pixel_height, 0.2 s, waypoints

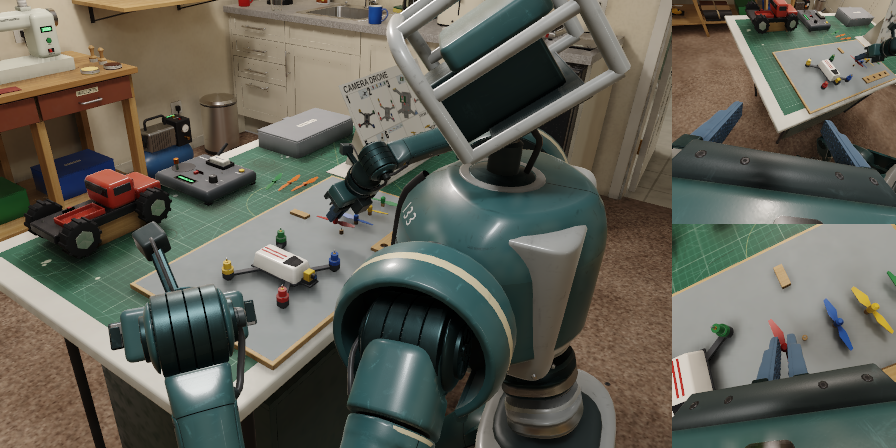R 4 593 1117, -39 81 44, 75 0 66, 11. L -167 406 501, -27 58 76, 94 1 33, 110. Base. Camera 674, 0 48 87, 100 -1 0

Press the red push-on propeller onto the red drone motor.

R330215091500481500489 L182321268 B500500500
